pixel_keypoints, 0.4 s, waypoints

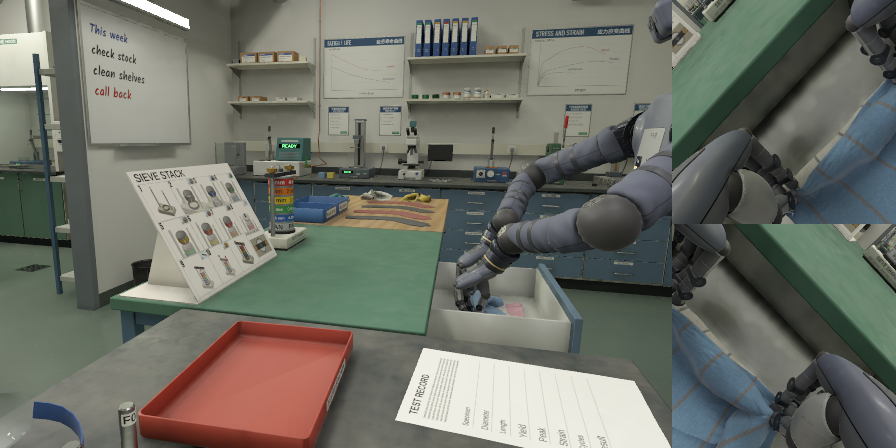R 397 193 1339, 8 98 17, -100 6 7, 0, tips 16 37 123, 22 48 125, 4 51 123, -12 43 119, -28 49 109. L 343 224 1161, 6 99 13, 89 1 -46, 0, tips 15 -34 123, 21 -48 125, 3 -45 124, -12 -47 122, -27 -49 109. Base. Camera 1150, 1 -98 -18

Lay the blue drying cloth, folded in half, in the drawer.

R629535506632594507626595507t503529486i497481490m500495497r500500500l500500500 L629560500634630502625628502t504470487i497520491m502506496r500500500l500500500 B500500500
